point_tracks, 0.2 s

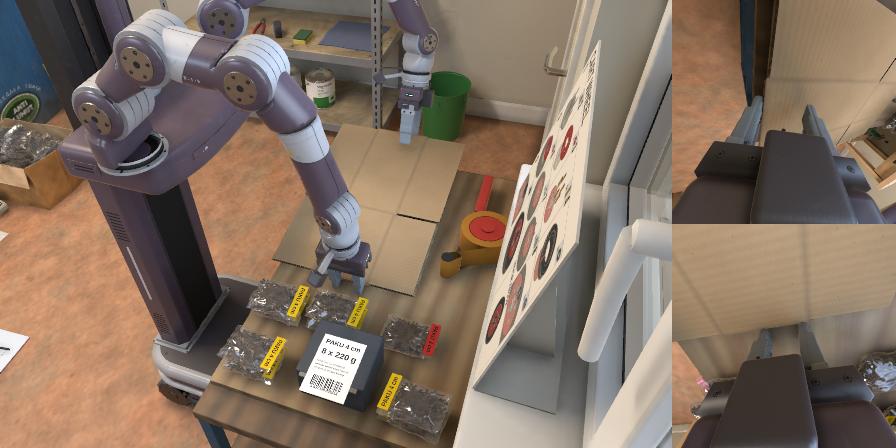R 24 120 1130, 10 63 77, 93 21 -30, 39. L 179 -217 1370, -6 90 42, -36 37 -85, 58. Base. Camera 896, -6 -72 -69
0: (341.4, 246.7, 1.037)
1: (333.6, 278.6, 1.139)
2: (360.9, 285.8, 1.121)
10: (413.9, 85.2, 1.319)
11: (404.0, 138.4, 1.336)
12: (412.0, 130.8, 1.403)
base: (0.000, 0.000, 0.000)

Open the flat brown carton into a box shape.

0: (344.3, 244.0, 1.044)
1: (336.3, 274.5, 1.147)
2: (363.5, 281.5, 1.130)
10: (414.6, 75.6, 1.303)
11: (403.7, 129.0, 1.313)
12: (411.2, 124.2, 1.379)
base: (0.000, 0.000, -0.001)
